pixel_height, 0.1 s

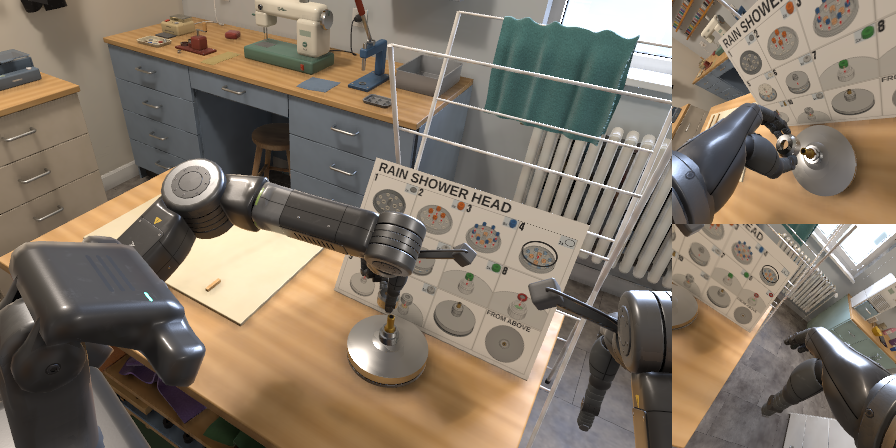R 331 495 372, 0 100 0, 55 0 84, 96, tips 15 -12 123, 21 106 124, 4 106 125, -13 107 122, -28 104 102. L 113 602 627, -1 100 0, -5 0 -100, 32, tips 15 -23 124, 23 -70 125, 7 -70 125, -10 -42 56, -22 -42 51. Base. Camera 748, 2 58 81, 100 -3 0

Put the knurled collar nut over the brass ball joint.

R594382254500500500500 L393304133500497500485t501489497i499506499m500506498r500500500l500500500 B500500500
